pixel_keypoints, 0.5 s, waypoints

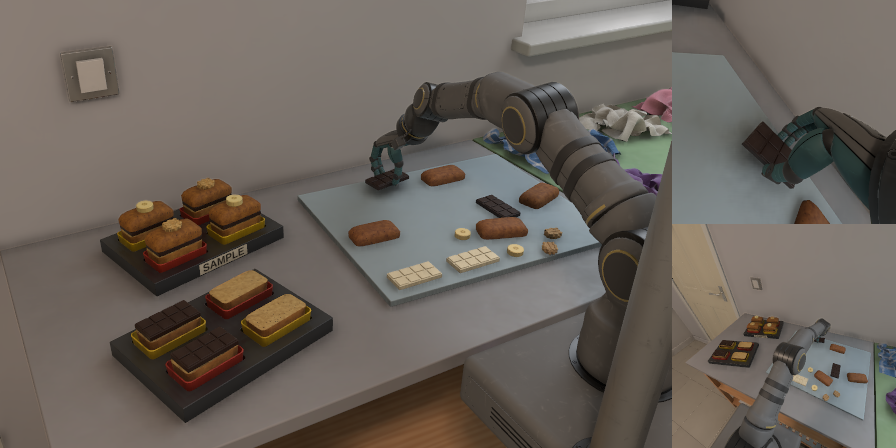R 104 -99 1454, -1 86 51, -61 -41 68, 38, tips 13 13 104, 18 64 106, 3 64 105. Base. Camera 693, 1 -86 -51

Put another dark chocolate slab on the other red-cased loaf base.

R526335424532429431517417425t500506499i500497499m500497499 B500500500
